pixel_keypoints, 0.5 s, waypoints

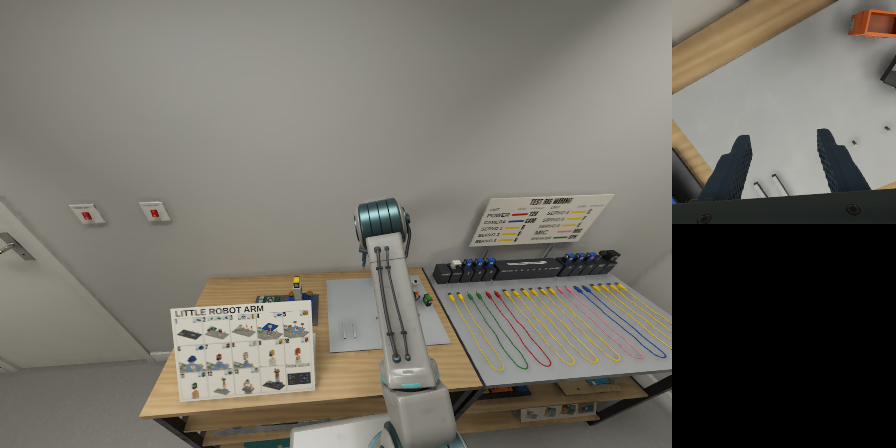R 150 170 936, -1 82 57, 95 18 -26, 54. Base. Camera 858, 0 -82 -57

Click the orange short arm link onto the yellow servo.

R569529568556556568572564560 B500500500
